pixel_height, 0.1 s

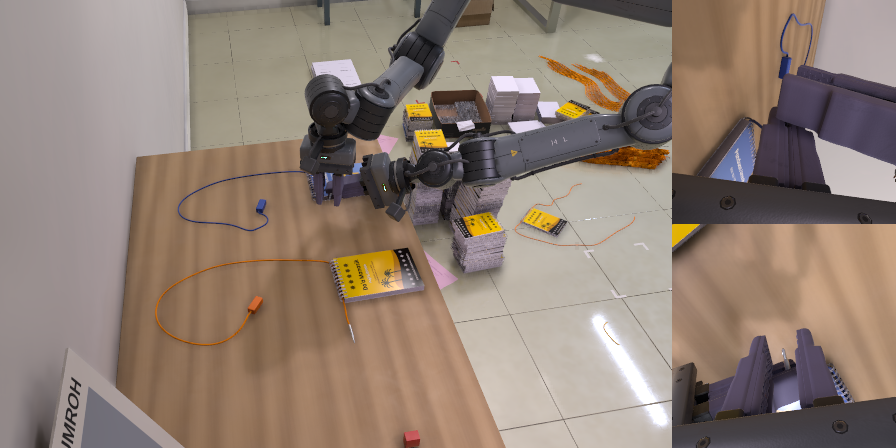R -20 762 955, 0 100 0, -99 0 17, 23. L -11 770 986, -93 34 16, -34 -94 6, 3. Base. Camera 830, -1 66 75, 100 1 0

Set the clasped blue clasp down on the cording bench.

R321194081500500500507 L333188061500500500497 B500500500
